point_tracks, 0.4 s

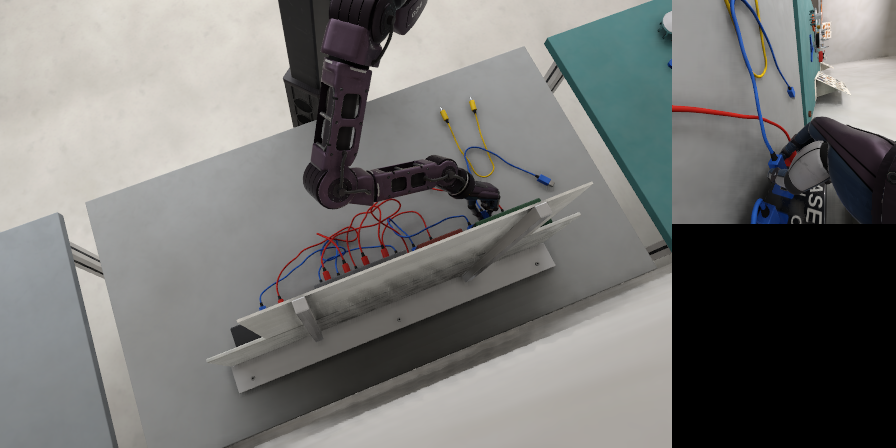R 358 -22 1222, 28 78 56, 91 -40 10, 4, tips 14 27 104, 14 49 106, 6 38 53, -9 36 47, -18 35 43. Base. Camera 2058, -2 -30 -95
0: (477.7, 171.8, 1.155)
1: (479.7, 215.7, 1.221)
2: (488.5, 211.6, 1.223)
3: (0.014, 0.027, 0.104)
4: (0.014, 0.049, 0.106)
5: (0.006, 0.038, 0.053)
6: (-0.009, 0.036, 0.047)
7: (-0.018, 0.035, 0.043)
base: (0.000, 0.000, 0.000)

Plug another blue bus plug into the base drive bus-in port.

0: (480.4, 175.6, 1.148)
1: (482.3, 218.1, 1.218)
2: (489.6, 214.6, 1.220)
3: (0.016, 0.052, 0.093)
4: (0.018, 0.024, 0.093)
